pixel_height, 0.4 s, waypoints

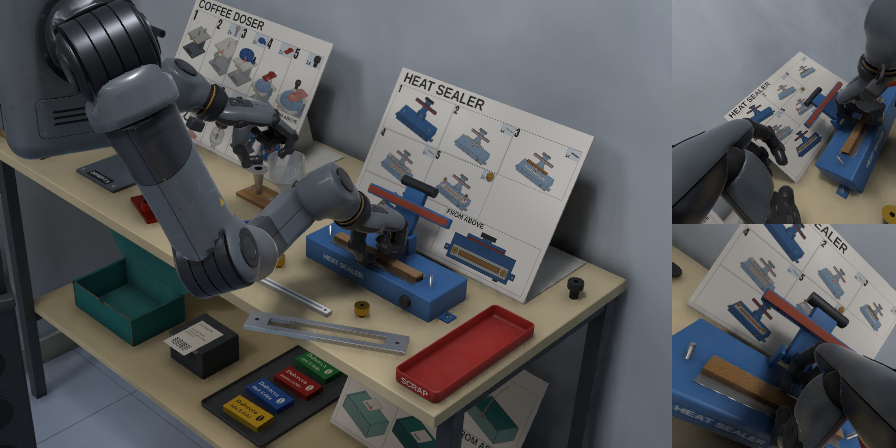R 95 953 1544, 9 99 9, 80 -13 58, 5, tips 17 30 107, 25 60 108, 6 44 69, -13 40 61. L -96 830 1667, 30 95 8, -91 31 -28, 13, tips 18 -26 107, 26 -67 109, 6 -44 75, -13 -40 67. Base. Camera 1001, 1 50 87, 100 -2 0

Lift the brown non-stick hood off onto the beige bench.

R379254053499500500495t501508498i499494498m500500496r500501497 L271159170500500500499t500500500i500500500m500500500r500500499 B500500500
